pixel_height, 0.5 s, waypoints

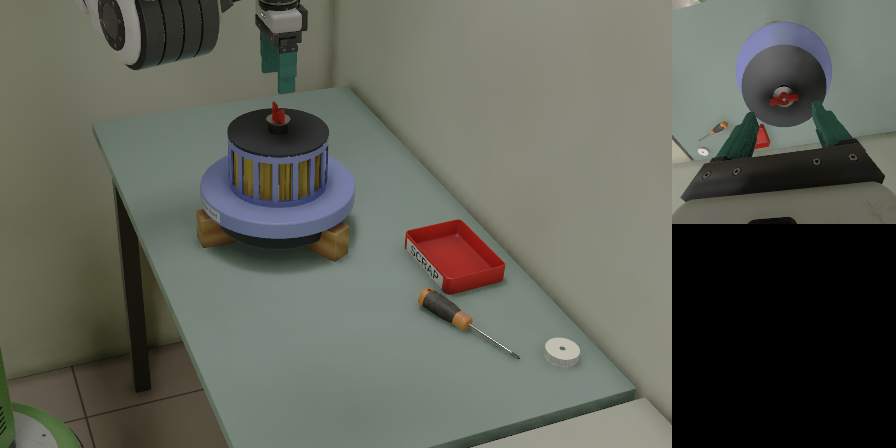R -73 693 1532, 0 100 0, -36 0 93, 75. Base. Camera 998, 2 54 84, 100 -3 0

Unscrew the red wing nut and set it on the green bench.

R277109239500500500489 B500500500
